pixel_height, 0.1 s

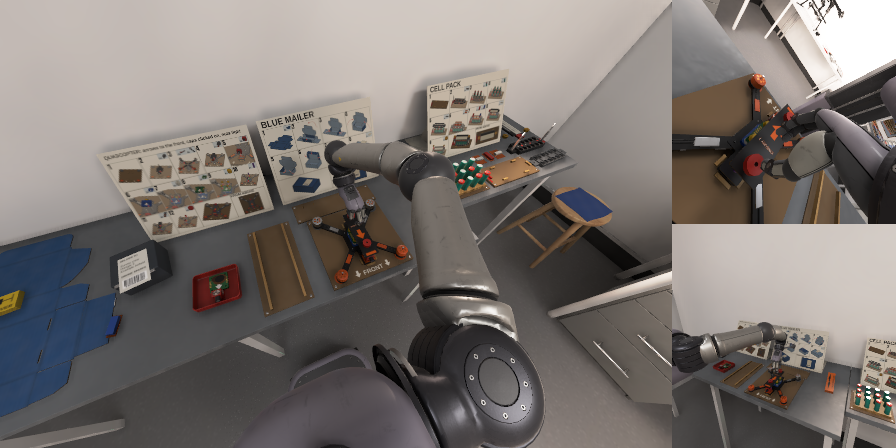R 59 569 428, 0 100 1, 46 0 -89, 37, tips 13 15 104, 20 64 106, 6 65 105, -8 34 55. Base. Head -22 55. Camera 664, 0 82 57, 100 0 0

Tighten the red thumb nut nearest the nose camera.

R356219095499428500501t500500500i500500500m500500500r500500500
